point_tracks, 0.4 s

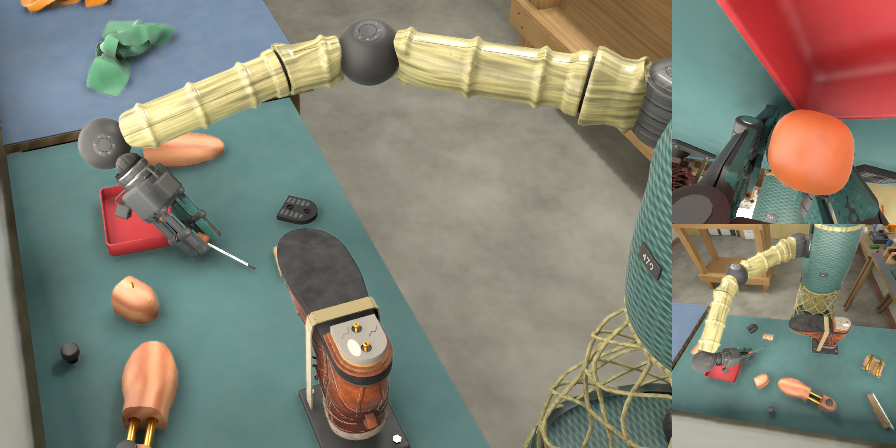R -238 28 1515, 65 71 27, 39 -62 69, 25. Camera 1078, 0 -74 -68
0: (150.5, 190.0, 1.483)
1: (192.6, 247.4, 1.500)
2: (205.5, 231.1, 1.531)

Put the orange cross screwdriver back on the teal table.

0: (150.1, 189.7, 1.483)
1: (195.9, 242.5, 1.508)
2: (201.6, 235.3, 1.522)
